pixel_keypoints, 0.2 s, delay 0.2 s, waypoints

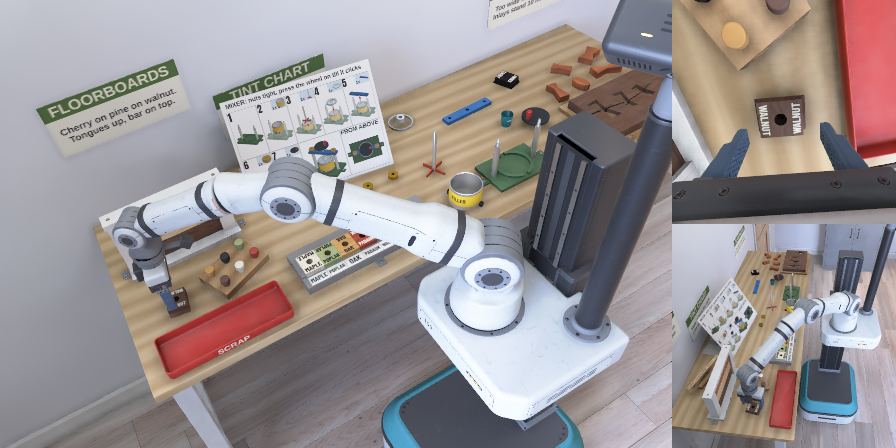R -393 157 1352, 11 67 73, 35 66 -66, 78. Base. Camera 1119, -10 -67 -73

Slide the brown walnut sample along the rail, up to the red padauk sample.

R317551502331577502338623503 B501500500
